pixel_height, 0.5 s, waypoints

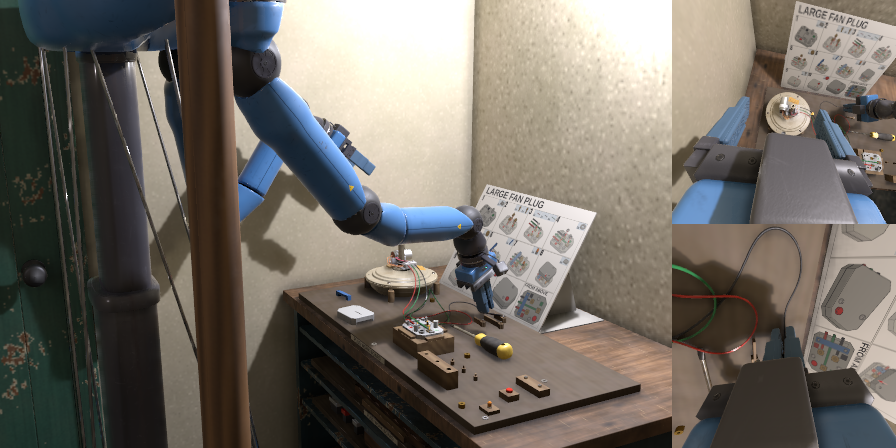R 335 589 1673, 26 94 23, 71 -34 62, 8. L 53 290 1890, 70 64 32, 41 0 -91, 94. Base. Camera 638, 0 23 97, 100 2 0

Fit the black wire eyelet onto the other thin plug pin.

R485309036496500505501 L358165348 B500500500
